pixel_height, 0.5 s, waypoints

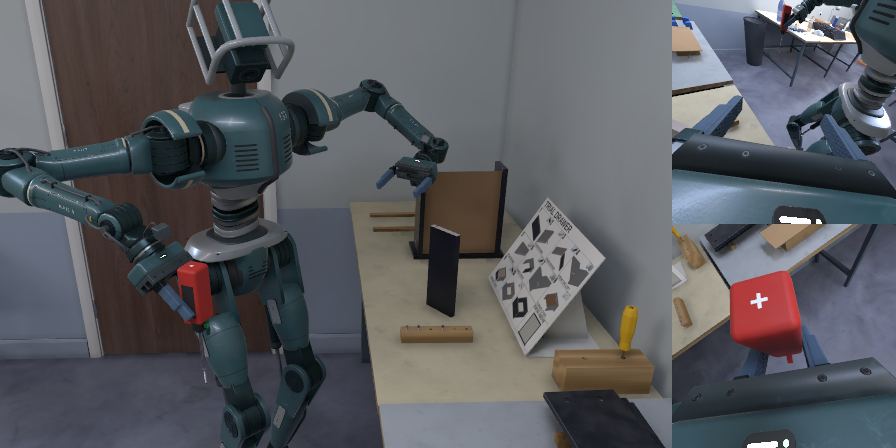R -261 538 964, 66 69 -29, -41 1 -91, 42. L 167 504 1553, -60 31 -74, -78 0 63, 110. Base. Camera 829, 0 36 93, 100 1 0

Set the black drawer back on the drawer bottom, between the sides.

R194306291500500500490 L397187325 B451444658
